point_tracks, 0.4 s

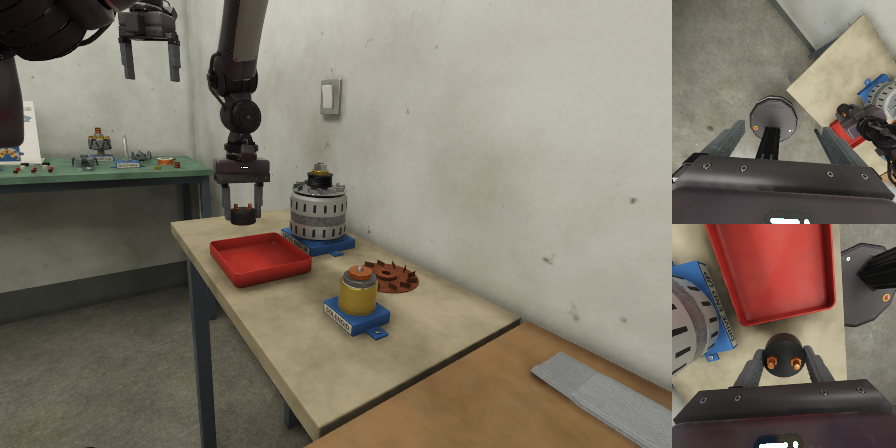R -208 -24 769, -6 95 31, -89 9 -45, 55. L -418 -339 780, -6 95 30, 97 13 -22, 110. Base. Camera 291, 6 -95 -30
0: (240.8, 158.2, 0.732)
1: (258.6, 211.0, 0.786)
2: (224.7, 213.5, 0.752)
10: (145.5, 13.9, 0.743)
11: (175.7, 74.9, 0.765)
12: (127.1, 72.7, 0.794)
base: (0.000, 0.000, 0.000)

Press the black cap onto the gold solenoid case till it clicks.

0: (254.4, 141.8, 0.683)
1: (270.6, 200.6, 0.725)
2: (238.7, 200.1, 0.712)
10: (145.6, 13.8, 0.743)
11: (175.8, 74.9, 0.765)
12: (127.3, 72.7, 0.794)
